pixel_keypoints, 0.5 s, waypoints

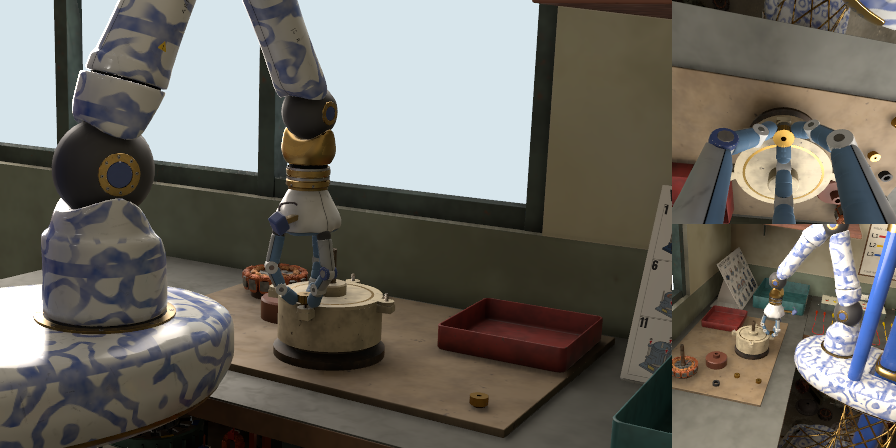R -42 97 1374, -3 98 19, -61 -17 78, 18, tips 0 -18 146, 15 9 146, -14 8 146. Base. Camera 473, 3 -98 -19

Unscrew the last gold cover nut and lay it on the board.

R471469499477597512461597487t500512494i486490491m517492490 B500500500
